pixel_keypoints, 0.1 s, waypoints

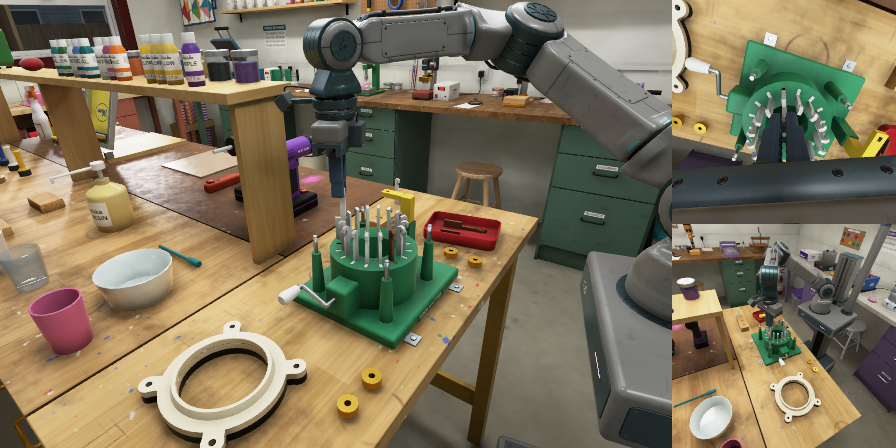R 5 -59 671, 5 89 45, 27 -44 85, 4. Camera 1312, -4 -89 -44

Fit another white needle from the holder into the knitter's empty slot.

R498343502500452504504446498
